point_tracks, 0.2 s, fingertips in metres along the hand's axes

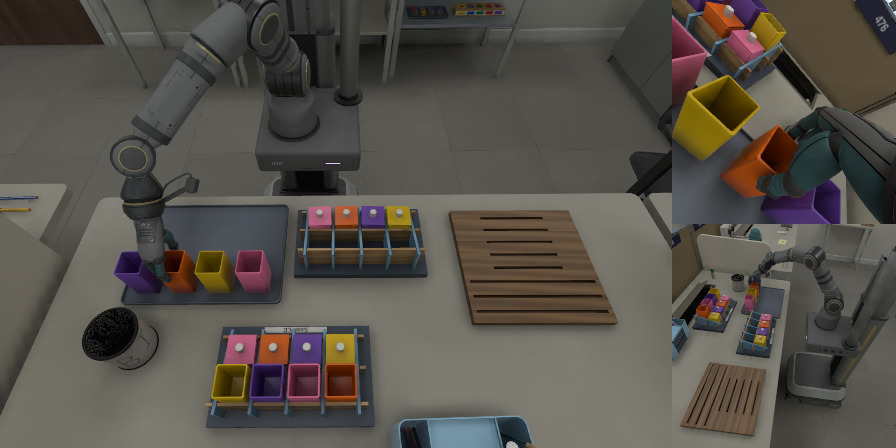R -318 79 677, 1 55 84, 0 84 -55, 29, tips 13 10 104, 13 66 105, 6 36 59. Base. Camera 694, -1 -55 -83
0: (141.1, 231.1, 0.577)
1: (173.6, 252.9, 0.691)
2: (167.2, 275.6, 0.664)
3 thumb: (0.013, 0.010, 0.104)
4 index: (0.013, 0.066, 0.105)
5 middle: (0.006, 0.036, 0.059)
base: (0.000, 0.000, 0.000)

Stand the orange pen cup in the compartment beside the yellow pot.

0: (129.8, 218.0, 0.545)
1: (164.7, 246.6, 0.655)
2: (159.8, 262.8, 0.636)
3 thumb: (0.014, 0.031, 0.101)
4 index: (0.015, 0.045, 0.100)
5 middle: (0.006, 0.036, 0.056)
